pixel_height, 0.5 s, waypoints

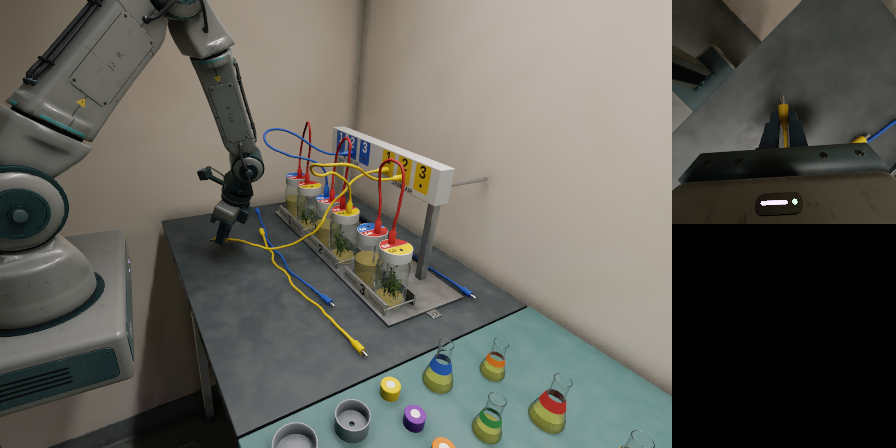R -261 447 819, -35 93 14, 18 -8 98, 12. Base. Camera 495, 3 43 90, 100 -6 0

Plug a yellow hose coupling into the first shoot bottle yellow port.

R236214101486491441488 B500500500
